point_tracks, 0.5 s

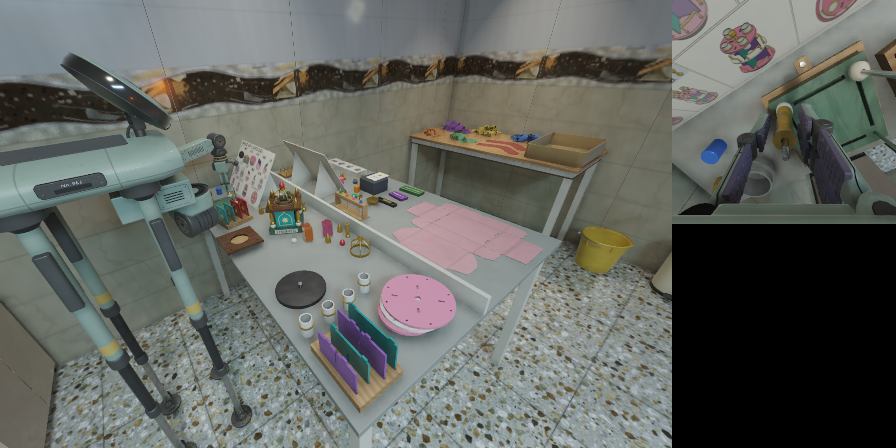R -582 -199 1505, 4 86 51, 13 50 -86, 34. Base. Camera 663, -4 -86 -51
0: (221.3, 164.4, 1.444)
1: (227.7, 184.1, 1.528)
2: (225.7, 187.9, 1.482)
base: (0.000, 0.000, 0.000)

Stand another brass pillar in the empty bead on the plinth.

0: (215.7, 142.9, 1.388)
1: (222.7, 164.6, 1.472)
2: (220.4, 168.0, 1.426)
